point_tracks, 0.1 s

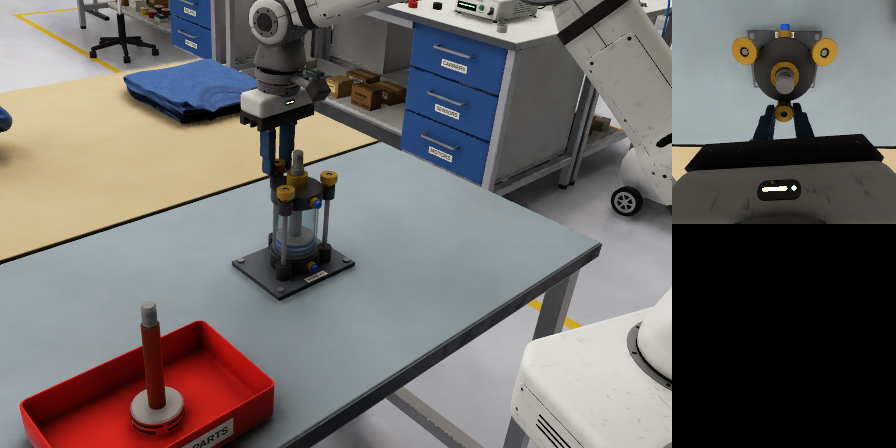R -92 -95 1046, -6 86 50, -66 34 -67, 25. Camera 611, 7 -86 -50
0: (277.6, 88.1, 0.986)
1: (286.4, 158.4, 1.061)
2: (265.6, 166.4, 1.031)

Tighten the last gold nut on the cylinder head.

0: (277.8, 88.1, 0.985)
1: (280.9, 160.7, 1.052)
2: (271.5, 164.2, 1.039)
